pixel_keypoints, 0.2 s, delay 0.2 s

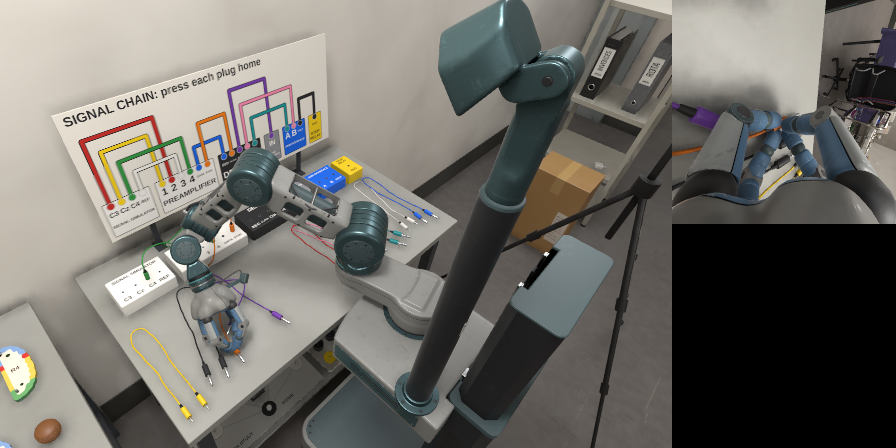R -252 297 1029, 39 91 15, -19 24 -95, 6, tips 0 -17 155, 9 0 151, 0 8 152, -16 0 155. Base. Camera 965, 6 -72 -70

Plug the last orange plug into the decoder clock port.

R377588483399650486396657493t500519489i479500484m500478484r530500479 B500500500
